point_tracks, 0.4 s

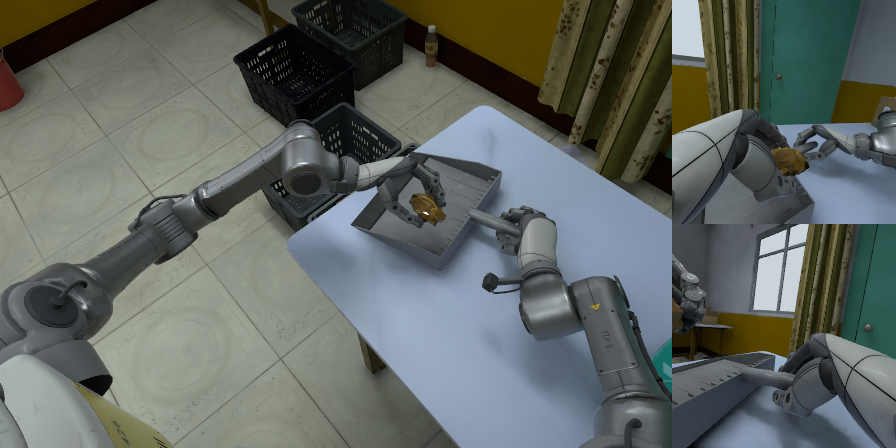R 320 8 953, -15 -10 98, 40 -92 -3, 5, tips 17 40 133, 25 63 136, 6 60 134, -11 57 131. L 162 -24 893, 66 70 28, -70 71 -12, 34, tips 15 -26 134, 24 -76 135, 7 -77 135, -12 -75 132. Camera 1580, -13 -57 -81
0: (538.0, 234.9, 0.835)
1: (500.6, 233.5, 0.953)
2: (506.0, 221.2, 0.953)
3: (0.017, 0.040, 0.133)
4: (0.025, 0.063, 0.136)
5: (0.006, 0.060, 0.134)
6: (-0.011, 0.057, 0.131)
10: (383.4, 160.0, 0.859)
11: (415.7, 220.1, 0.889)
12: (436.2, 198.7, 0.896)
13: (0.015, -0.026, 0.134)
14: (0.024, -0.076, 0.135)
15: (0.007, -0.077, 0.135)
16: (-0.012, -0.075, 0.132)

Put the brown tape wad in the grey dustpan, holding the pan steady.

0: (537.9, 235.1, 0.835)
1: (501.0, 232.4, 0.953)
2: (505.3, 222.8, 0.953)
3: (0.015, 0.047, 0.131)
4: (0.023, 0.055, 0.133)
5: (0.006, 0.059, 0.134)
10: (388.9, 151.7, 0.934)
11: (426.6, 199.7, 0.969)
12: (437.3, 183.8, 0.976)
13: (0.014, -0.038, 0.131)
14: (0.024, -0.071, 0.134)
15: (0.006, -0.073, 0.135)
16: (-0.011, -0.074, 0.131)
